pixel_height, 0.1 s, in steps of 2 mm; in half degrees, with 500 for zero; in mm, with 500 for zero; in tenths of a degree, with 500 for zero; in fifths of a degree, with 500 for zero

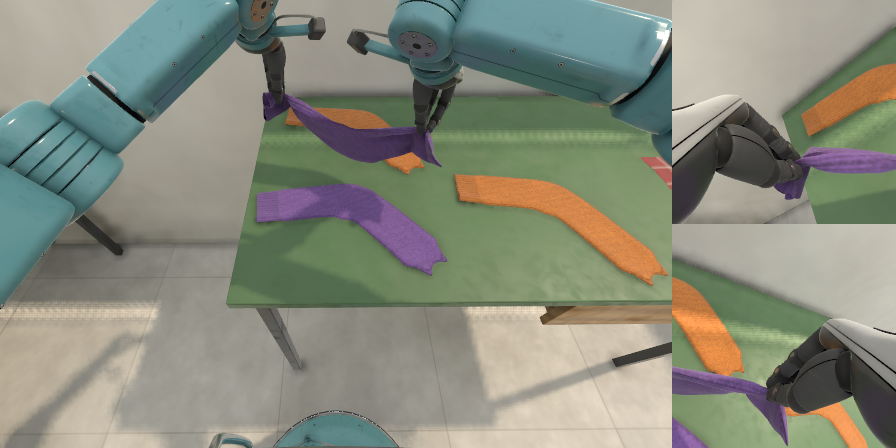R 149 309 430, 0 100 1, 65 -1 76, 0, tips 14 39 124, 21 48 125, 5 49 125. L -108 309 527, 0 100 1, 14 1 -99, 0, tips 14 -37 125, 20 -51 126, 4 -51 126. Base. Head 0 54. Camera 1287, 0 81 58, 100 0 0

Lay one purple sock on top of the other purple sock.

R441134485499501500500t503528487i498483492m500491495 L292099485499502499501t504469487i499521491m501509495
